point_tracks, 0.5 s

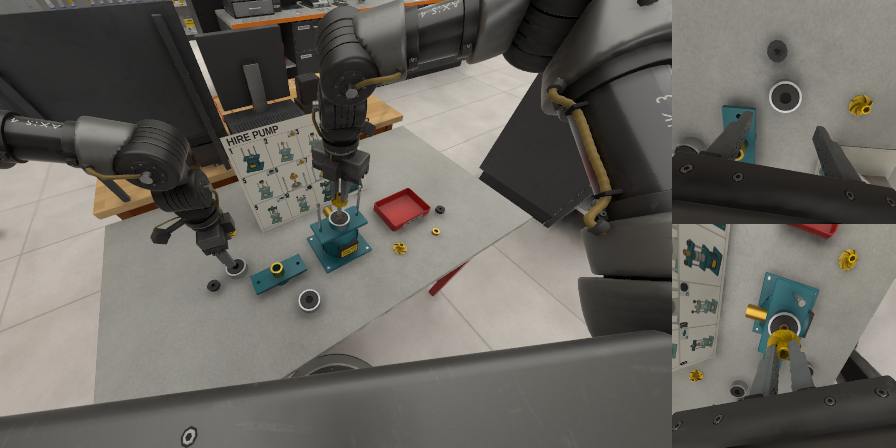R 9 -70 534, 0 61 79, 87 40 -30, 14. L -276 65 573, 0 60 80, -38 -74 55, 74. Base. Head -6 53. Camera 607, 0 -61 -79
0: (339.5, 149.9, 0.439)
1: (332.5, 191.0, 0.539)
2: (344.9, 196.1, 0.529)
10: (205.3, 219.5, 0.477)
11: (225.0, 234.1, 0.599)
12: (229.2, 263.7, 0.547)
base: (0.000, 0.000, 0.000)
head: (-0.111, 0.918)

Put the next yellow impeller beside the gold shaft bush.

0: (385.0, 127.9, 0.407)
1: (369.9, 176.5, 0.506)
2: (380.9, 180.6, 0.498)
10: (220.5, 173.2, 0.404)
11: (237.9, 201.4, 0.525)
12: (246.2, 231.1, 0.473)
